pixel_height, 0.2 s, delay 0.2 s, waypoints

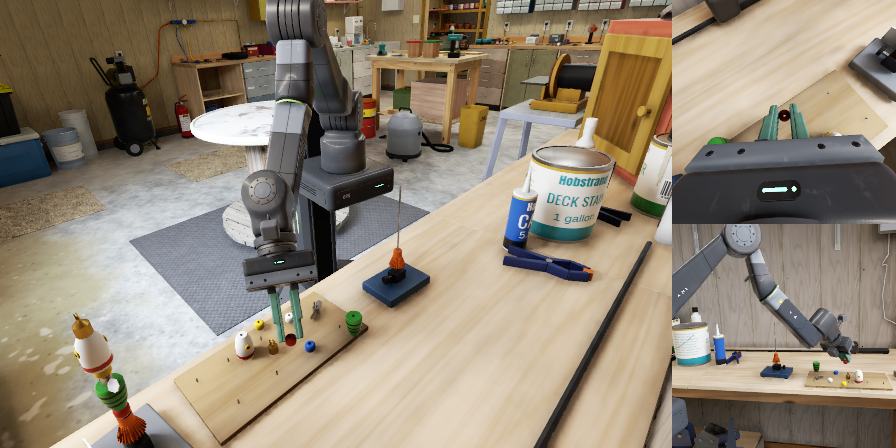R -88 420 431, 16 73 -66, -97 -1 -24, 16. Camera 495, -2 48 88, 100 4 0

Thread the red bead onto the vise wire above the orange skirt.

R312277156494479500496
